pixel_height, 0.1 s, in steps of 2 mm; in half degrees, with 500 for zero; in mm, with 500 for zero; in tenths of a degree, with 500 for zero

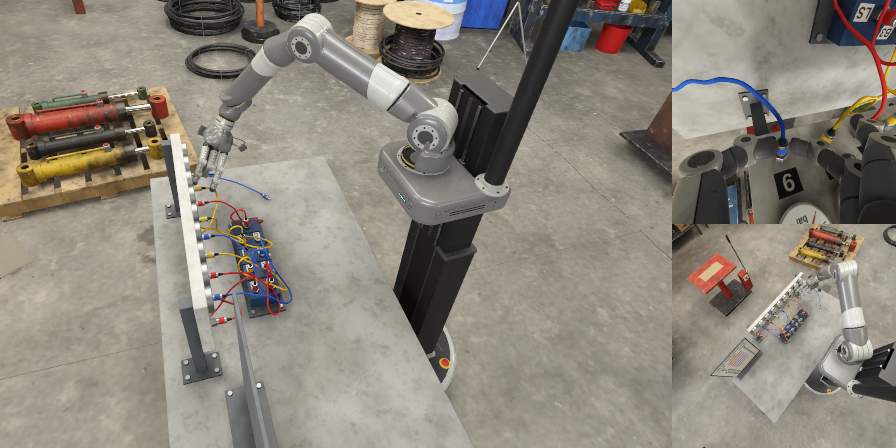R -378 983 1233, -40 80 -44, 33 -32 -89, 12, tips 0 -19 157, 30 95 176, 0 16 161, -30 94 176. Base. Camera 1989, 5 69 72, 100 -8 0

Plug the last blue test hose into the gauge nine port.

R201175500499502496503t500500500i500511494m500502500r500510495 B500500500
